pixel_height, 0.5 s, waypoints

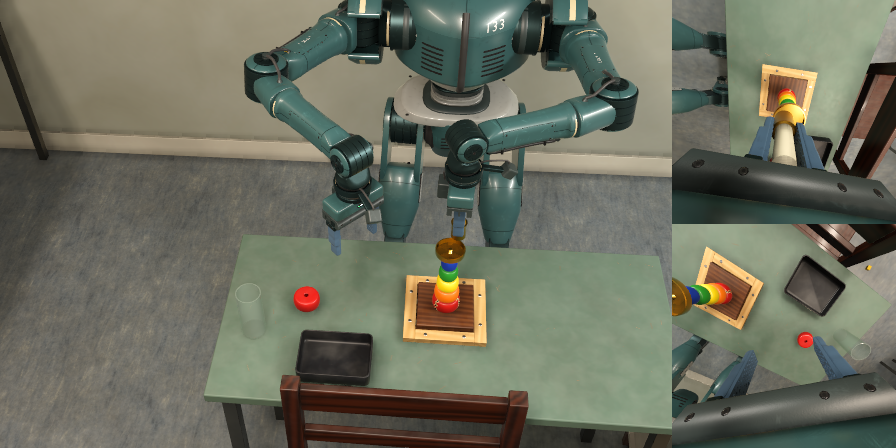R -5 1202 1131, 0 100 0, -78 0 -62, 78. L 200 1202 1160, 1 100 -1, -19 -1 -98, 28. Base. Camera 1464, -2 72 70, 100 3 0

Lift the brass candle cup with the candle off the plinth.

R408231262500478500500 L496211230501576499491 B500500500
